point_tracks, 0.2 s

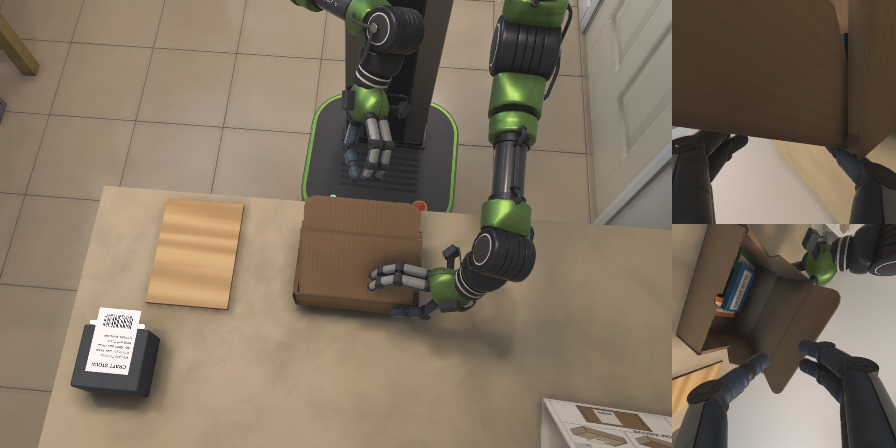R 47 -89 1079, -4 100 1, 51 3 -86, 32, tips 0 -25 146, 12 24 146, -12 24 147. L 92 128 1119, -87 16 46, 45 63 63, 79, tips 0 49 145, 12 -47 146, -12 -47 146. Base. Camera 1193, -2 -37 -93
0: (365.8, 100.0, 1.078)
1: (354.5, 171.3, 1.101)
2: (371.3, 170.2, 1.057)
3: (0.000, -0.025, 0.146)
4: (0.012, 0.024, 0.146)
5: (-0.012, 0.024, 0.147)
10: (452.3, 287.8, 1.064)
11: (397.8, 310.8, 1.150)
12: (375.5, 279.4, 1.088)
13: (0.000, 0.049, 0.145)
14: (0.012, -0.047, 0.146)
15: (-0.012, -0.047, 0.146)
base: (0.000, 0.000, 0.000)

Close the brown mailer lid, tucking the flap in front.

0: (376.9, 101.3, 1.042)
1: (369.2, 174.3, 1.078)
2: (381.7, 174.9, 1.029)
4: (0.012, 0.023, 0.146)
5: (-0.012, 0.023, 0.146)
10: (452.3, 287.9, 1.064)
11: (397.8, 310.8, 1.150)
12: (375.6, 279.5, 1.088)
14: (0.012, -0.047, 0.147)
